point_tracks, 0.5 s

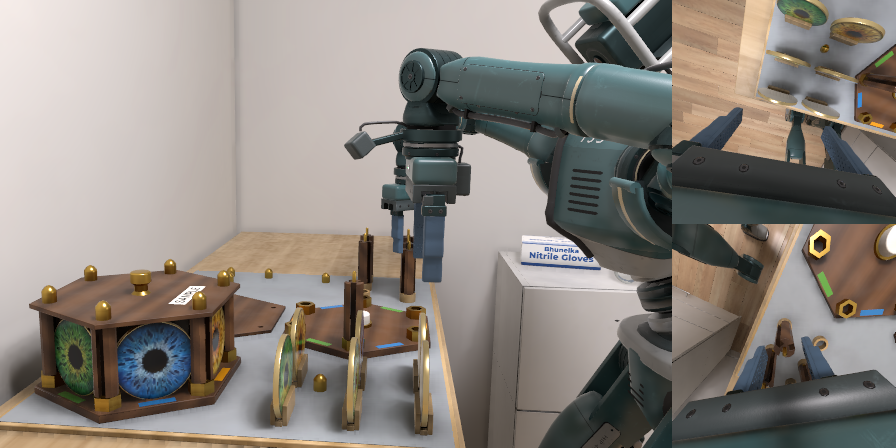R 144 41 1286, -1 99 16, -83 8 -56, 48. L 106 41 771, -1 99 17, 4 -17 99, 110. Base. Camera 373, 1 -99 -17
0: (410.4, 183.2, 1.267)
1: (421.8, 242.4, 1.305)
2: (395.1, 245.9, 1.267)
10: (429.2, 155.6, 0.751)
11: (420.3, 246.9, 0.835)
12: (431.5, 271.1, 0.707)
base: (0.000, 0.000, 0.000)

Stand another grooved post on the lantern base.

0: (409.7, 201.6, 1.273)
1: (421.1, 260.1, 1.311)
2: (394.5, 264.1, 1.273)
10: (429.0, 155.4, 0.751)
11: (420.1, 246.7, 0.835)
12: (431.3, 270.9, 0.707)
